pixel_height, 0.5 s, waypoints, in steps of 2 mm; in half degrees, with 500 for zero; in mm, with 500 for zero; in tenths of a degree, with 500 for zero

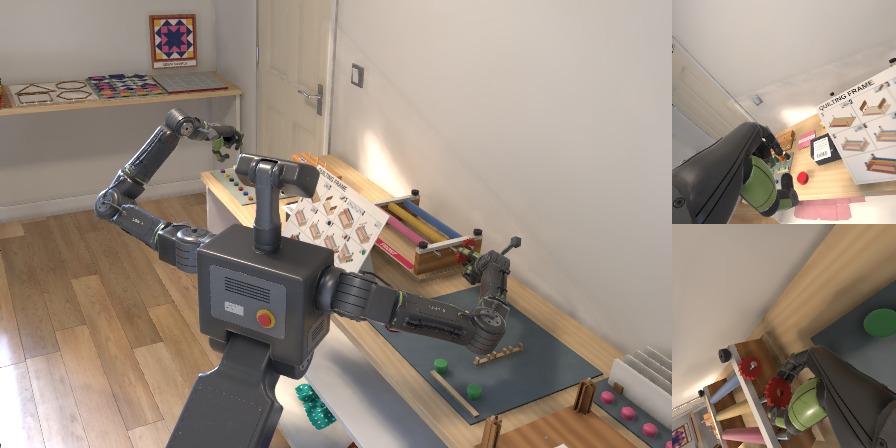R 448 968 1789, -49 5 87, 49 84 23, 39, tips 15 18 124, 24 72 125, 6 72 125, -10 43 56, -22 42 51. L -270 721 1904, 27 91 32, -58 42 -70, 16, tips 17 -26 107, 17 -69 108, 6 -44 74, -10 -40 66, -22 -39 60. Base. Camera 1857, 3 44 90, 100 -6 0

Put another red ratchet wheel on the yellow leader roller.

R463256445504501503485t502520496i499489498m500491497r500500500l500500500 L232154568500500500501t500500500i500500500m500500500r500501500l501500500 B500500500
